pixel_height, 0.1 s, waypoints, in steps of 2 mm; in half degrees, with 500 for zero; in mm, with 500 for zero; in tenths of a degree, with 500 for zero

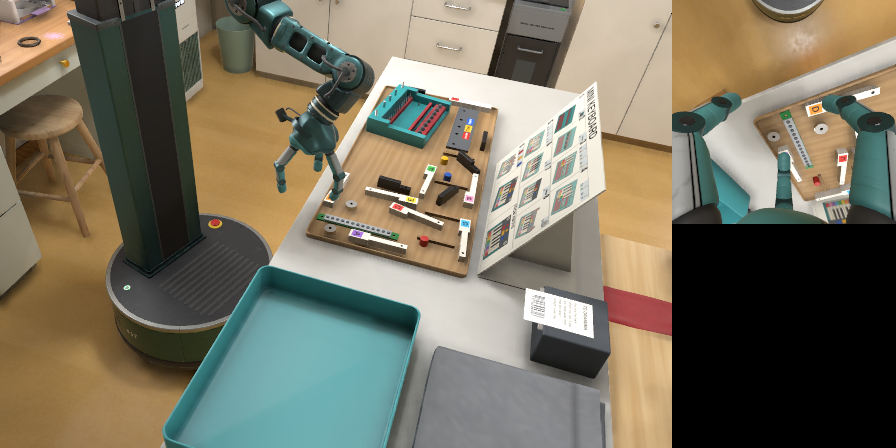R -1 704 947, 0 100 0, 94 0 34, 103, tips 0 -64 153, 50 29 153, -50 29 153. Base. Camera 1575, 5 65 76, 100 -7 0

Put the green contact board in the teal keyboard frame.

R316179436500454500481t500508500i490494500m510494500
